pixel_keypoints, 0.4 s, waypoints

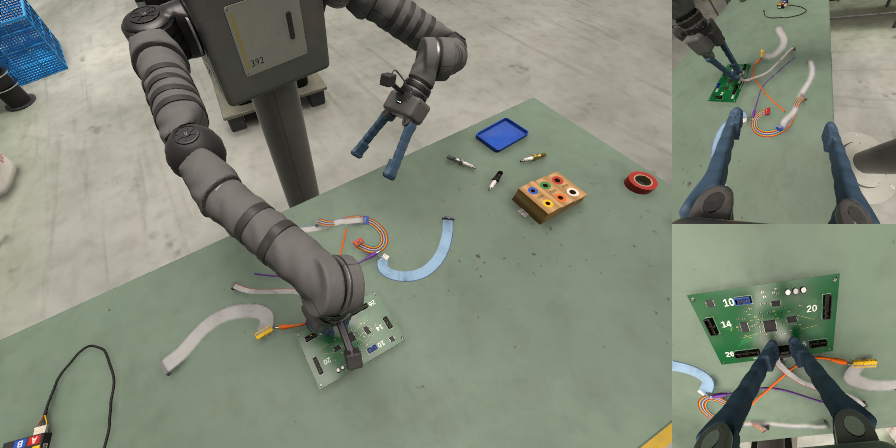R -1 209 660, 2 50 87, -87 44 -23, 16. L 85 -143 738, -50 83 25, -46 -50 74, 124. Camera 692, -9 -56 -83

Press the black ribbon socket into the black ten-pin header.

R497625500509638503488657497 L563337500
